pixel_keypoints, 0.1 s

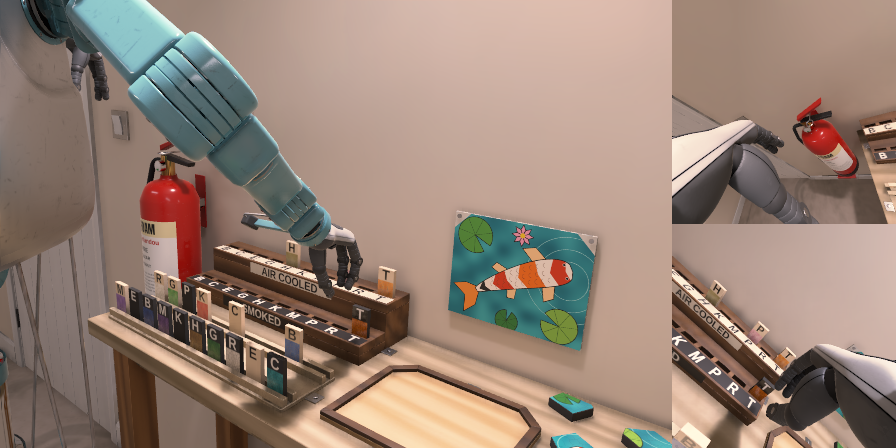R 1 104 943, 9 92 39, 64 -35 68, 20, tips 15 29 124, 21 64 126, 4 64 125. L -502 -262 1126, -3 97 25, -9 25 -96, 96, tips 15 12 123, 21 -106 124, 4 -106 125. Base. Camera 489, 3 -97 -26

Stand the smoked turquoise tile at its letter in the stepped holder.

R469510453468619454487600459t500500500i500500500m500500500 L248213500238308500268305500 B500500500
